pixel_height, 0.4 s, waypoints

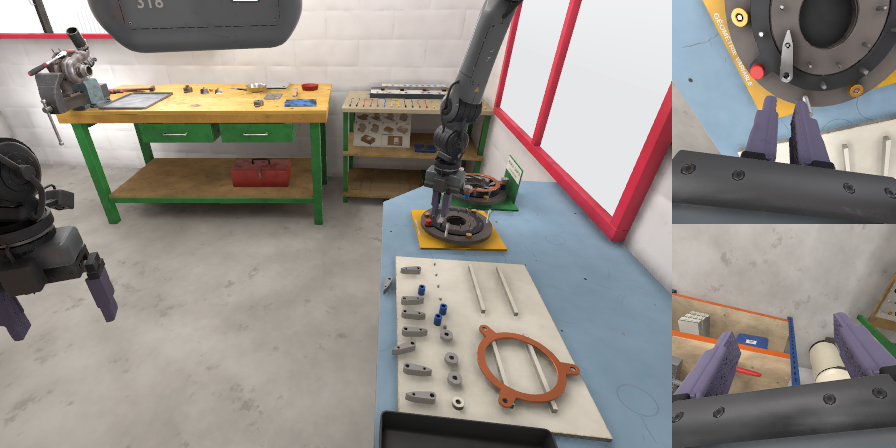R -362 354 353, 0 100 0, 95 0 30, 94. L 291 511 915, 0 100 0, 84 0 -55, 17. Base. Camera 613, -1 52 86, 100 1 0

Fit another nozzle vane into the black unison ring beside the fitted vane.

R064316259 L428228100500564500509 B500500500
